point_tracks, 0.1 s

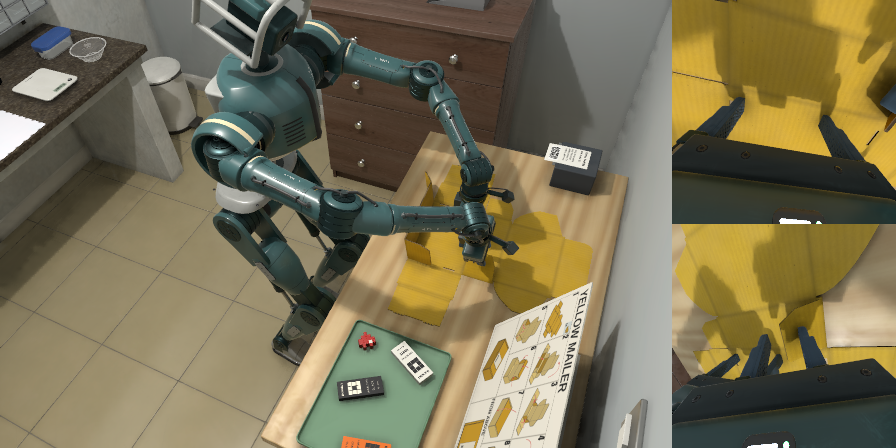R 371 73 1360, 34 40 85, -35 89 -28, 39. L 361 11 1466, 10 65 75, -41 71 -57, 104. Base. Camera 1153, -8 -66 -75
0: (476.8, 233.9, 1.258)
1: (485.8, 241.6, 1.368)
2: (479.4, 263.0, 1.351)
10: (472.2, 196.5, 1.376)
11: (461.7, 243.9, 1.431)
12: (474.3, 211.0, 1.501)
base: (0.000, 0.000, 0.000)

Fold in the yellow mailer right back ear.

0: (479.4, 232.0, 1.248)
1: (485.8, 248.2, 1.355)
2: (479.6, 267.8, 1.330)
10: (470.3, 202.0, 1.387)
11: (460.0, 247.8, 1.448)
12: (473.0, 213.3, 1.514)
